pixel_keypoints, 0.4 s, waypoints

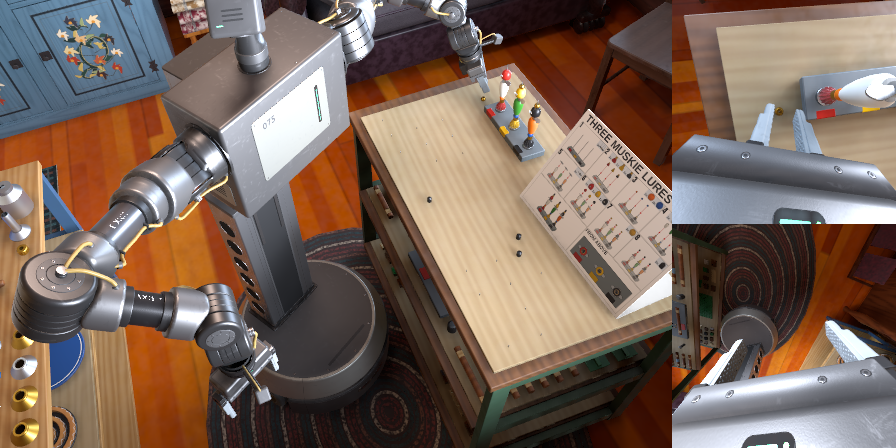R -164 320 1176, 9 60 80, -64 65 -41, 110. L 463 -433 1871, 48 53 69, -2 80 -60, 28. Base. Camera 1355, -9 -60 -80

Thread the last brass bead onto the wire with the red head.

R402704500 L633270523647317523645302522
